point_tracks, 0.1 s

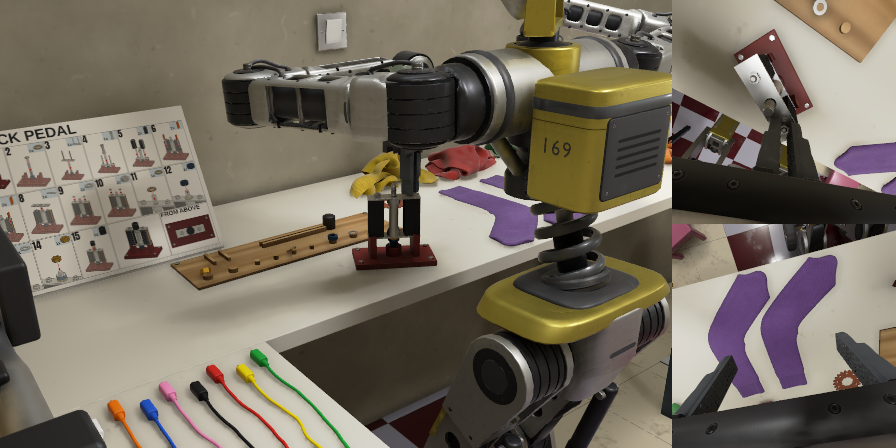R 391 -225 1389, 3 93 36, -82 22 -52, 110. L 135 -68 1247, 3 93 35, 61 -30 74, 9. Base. Camera 1347, -3 -93 -36
0: (532.7, 51.1, 1.346)
1: (549.6, 107.4, 1.423)
2: (506.0, 116.3, 1.355)
10: (409.9, 120.3, 1.204)
11: (413.4, 183.5, 1.257)
12: (404.9, 187.6, 1.236)
base: (0.000, 0.000, 0.000)

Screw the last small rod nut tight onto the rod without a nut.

0: (532.7, 51.1, 1.346)
1: (549.6, 107.5, 1.423)
2: (506.1, 116.4, 1.355)
10: (409.9, 120.2, 1.204)
11: (414.0, 184.6, 1.251)
12: (404.3, 186.3, 1.243)
